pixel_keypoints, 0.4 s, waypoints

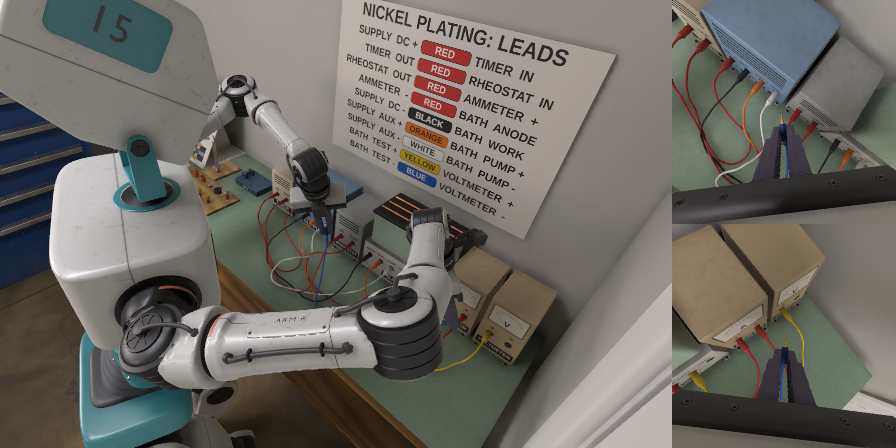R 250 206 835, 31 79 53, 1 56 -83, 11. L -26 13 1041, 11 54 84, 99 -11 -5, 11. Base. Camera 778, 7 -78 -63

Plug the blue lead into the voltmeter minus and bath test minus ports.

R622595497629648491634658501 L507464431522508429515508433
